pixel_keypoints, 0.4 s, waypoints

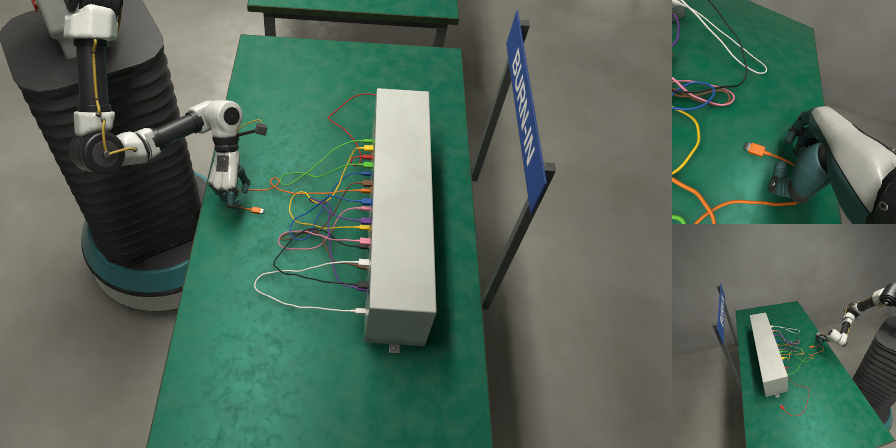R -241 -63 1636, 25 62 75, -27 78 -56, 15, tips 17 26 106, 17 68 108, 6 44 74, -10 41 66, -22 40 59. Base. Camera 1344, 3 -57 -82

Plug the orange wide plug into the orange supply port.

R401438515421473516416492514t500500500i500500500m500500500r500500500l500500500 B500500500
